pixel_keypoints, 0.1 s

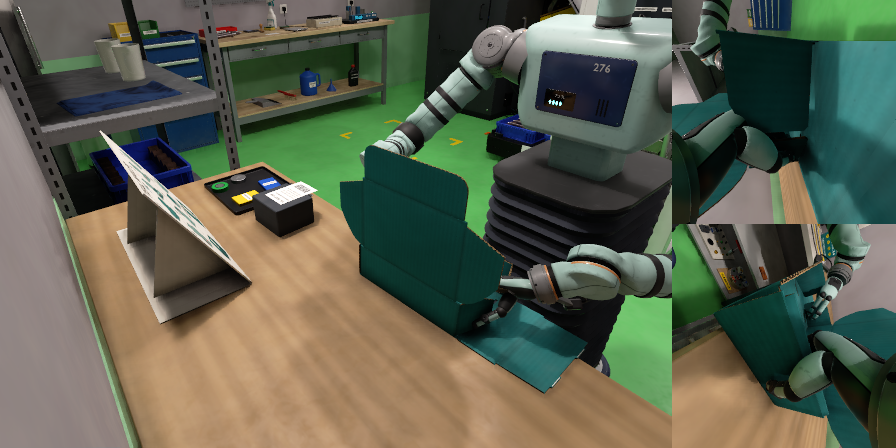R 106 63 900, -33 91 26, 61 41 -67, 22, tips 13 23 104, 17 57 105, 3 57 104. L 243 169 732, -59 80 9, 62 52 -59, 0, tips 10 -33 103, 18 -40 104, 4 -45 106. Base. Camera 1355, -4 -85 -52

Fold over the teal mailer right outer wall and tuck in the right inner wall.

R567466502543539494550546508t502521493i500486496m500495498 L677564508639650503630639503t507473485i498517490m501512493 B500500500
